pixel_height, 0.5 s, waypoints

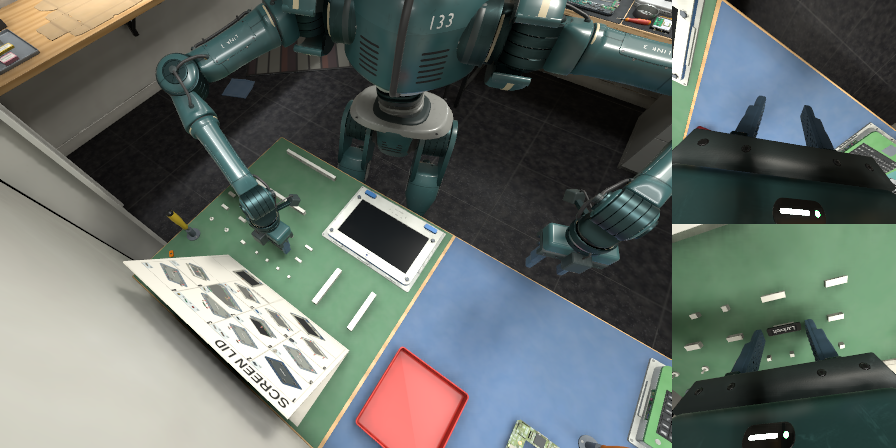R -196 775 360, 0 100 0, 80 0 -60, 57. L 411 630 231, 0 100 0, 96 0 -29, 50. Base. Camera 802, -4 88 47, 100 4 0

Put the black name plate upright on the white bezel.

R277243021500500501460 L545264173 B500500500
